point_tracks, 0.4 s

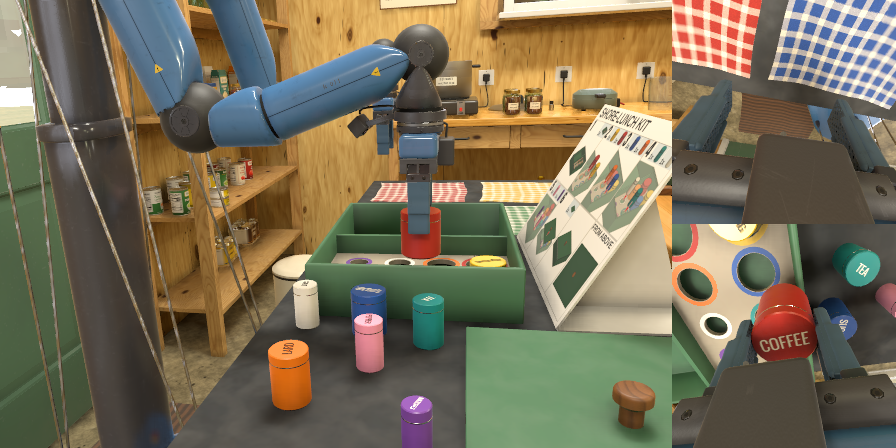R 119 -7 796, 4 96 26, -20 27 -94, 55. L 126 -196 1426, 5 96 27, -19 27 -94, 94. Base. Camera 357, -5 -96 -27
0: (419.1, 132.6, 0.765)
1: (420.9, 211.3, 0.832)
2: (417.8, 225.1, 0.761)
10: (383.5, 97.2, 1.393)
11: (382.2, 149.0, 1.372)
12: (387.2, 142.5, 1.479)
base: (0.000, 0.000, 0.000)

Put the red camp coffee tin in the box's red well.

0: (461.9, 125.6, 0.821)
1: (460.8, 200.1, 0.886)
2: (461.3, 211.2, 0.821)
10: (383.5, 97.3, 1.394)
11: (382.1, 149.1, 1.372)
12: (387.2, 142.6, 1.480)
